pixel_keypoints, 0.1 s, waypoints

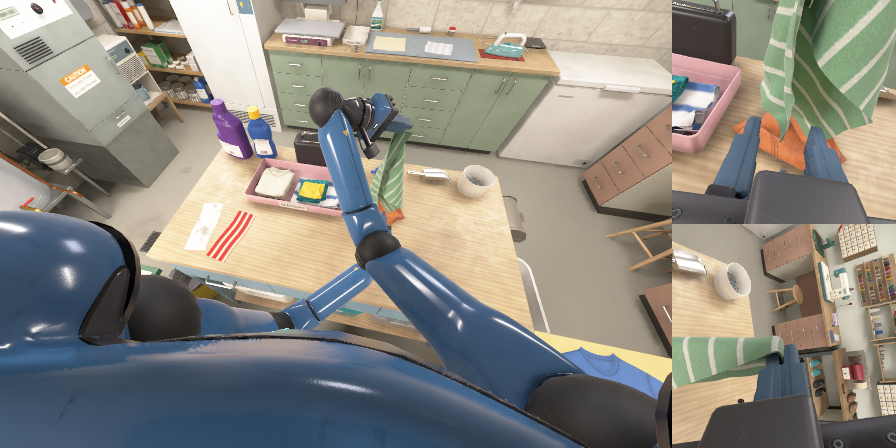R 175 -251 568, 87 -7 50, 43 -41 -80, 2. L 145 -32 812, 14 -67 73, 99 13 -7, 41. Base. Camera 851, 0 -53 -85

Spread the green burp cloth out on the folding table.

R530341499566355494569348505 L538515516547482515530479515 B500500500
